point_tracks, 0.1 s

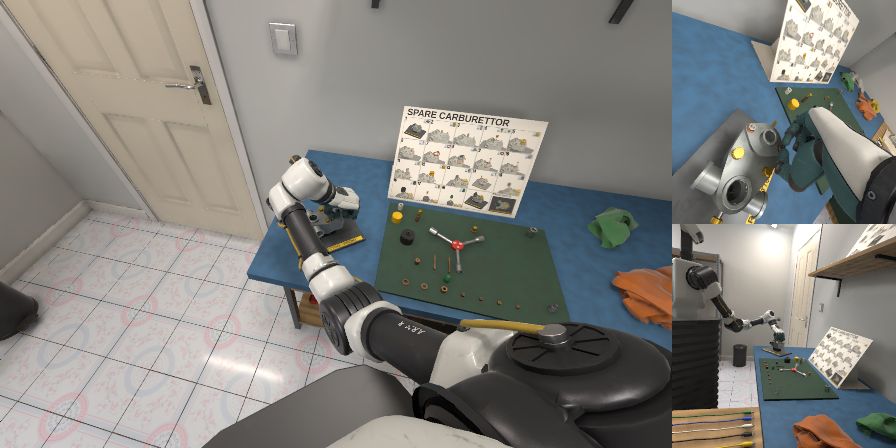R 15 -19 799, -1 65 76, 89 -35 31, 0, tips 17 36 105, 19 57 107, 6 43 70, -10 40 62, -21 39 56. Base. Head -26 49. Camera 694, 0 -65 -76
0: (341.3, 184.7, 0.708)
1: (337.1, 217.6, 0.796)
2: (343.3, 215.2, 0.802)
3: (0.017, 0.036, 0.105)
4: (0.019, 0.057, 0.107)
5: (0.006, 0.043, 0.070)
6: (-0.010, 0.040, 0.062)
7: (-0.021, 0.039, 0.056)
base: (0.000, 0.000, 0.000)
head: (-0.448, 0.851)

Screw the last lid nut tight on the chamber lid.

0: (340.7, 185.1, 0.709)
1: (336.1, 216.7, 0.800)
2: (343.1, 216.8, 0.800)
3: (0.018, 0.041, 0.104)
4: (0.019, 0.052, 0.106)
5: (0.006, 0.043, 0.068)
6: (-0.010, 0.040, 0.060)
7: (-0.021, 0.039, 0.055)
head: (-0.446, 0.851)
